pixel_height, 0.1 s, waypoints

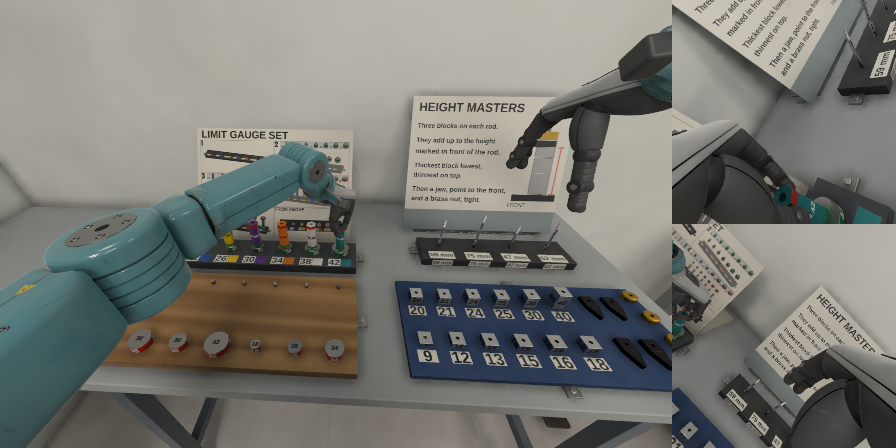R 273 159 319, 0 100 0, -5 0 100, 96, tips 15 -12 123, 21 106 124, 4 106 125. L 13 383 508, 0 100 0, -54 0 -84, 8, tips 15 -30 125, 15 -61 126, 6 -45 63. Base. Camera 462, 0 59 81, 100 0 0

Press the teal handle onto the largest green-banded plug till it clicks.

R542178303500500500500 L340227078500500500511t500510500i500491500m500500502 B500500500
